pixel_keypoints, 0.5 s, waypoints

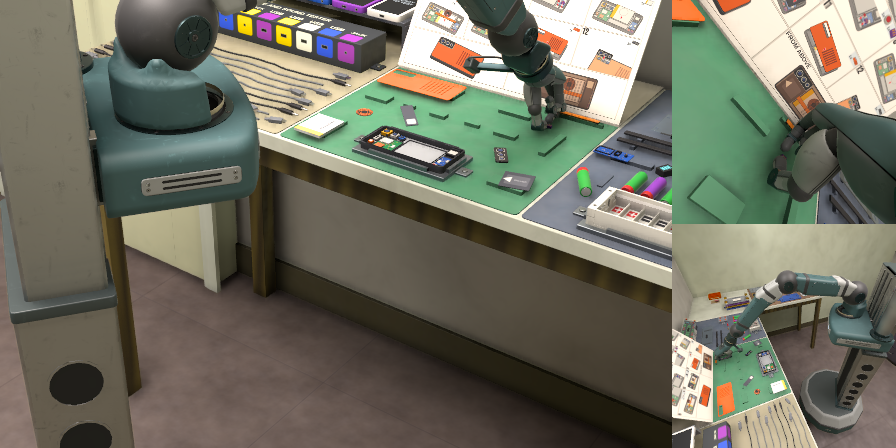R 360 -163 1767, 17 89 43, 59 -44 68, 4, tips 18 32 107, 18 58 108, 6 44 67. Base. Camera 767, 0 -86 -51

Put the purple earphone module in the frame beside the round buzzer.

R705255499706360498714350500t500500499i500503499m500499506 B500500500
